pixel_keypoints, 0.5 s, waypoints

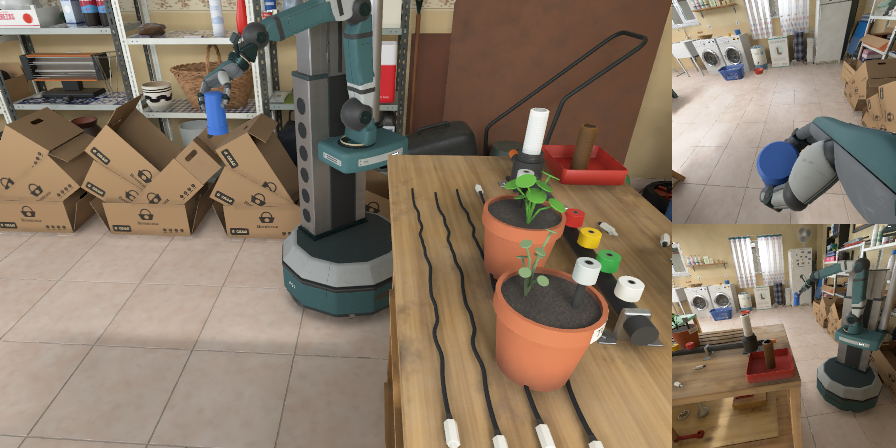R -345 -335 1282, -2 97 -25, -92 7 38, 49, tips 16 13 124, 21 75 125, 4 79 125. Base. Camera 1249, -1 -87 -50

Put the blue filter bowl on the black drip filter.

R376198453379252453363258450t499509499i500497500m499495499
